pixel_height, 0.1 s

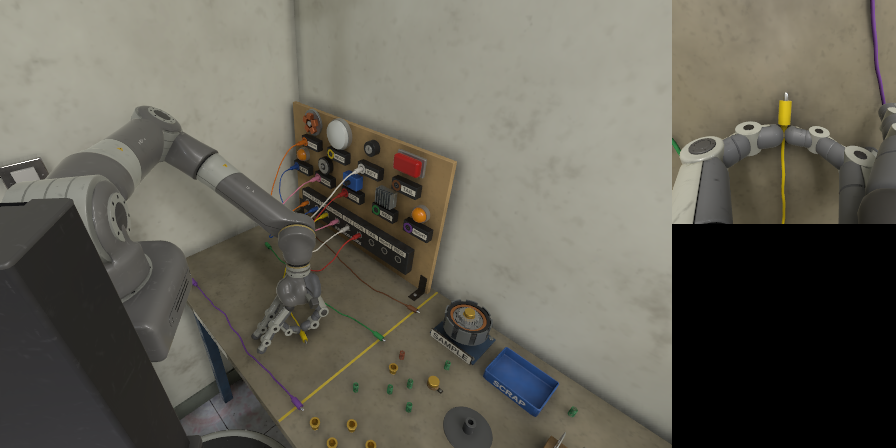R -93 789 628, 0 97 -25, -90 -11 -41, 0, tips 0 -13 157, 30 113 166, 0 11 160, -30 112 167. Base. Camera 798, 0 58 82, 100 0 0

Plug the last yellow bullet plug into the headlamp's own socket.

R295321038500499500499t500502499i500498501m500495497r500505496 B500500500
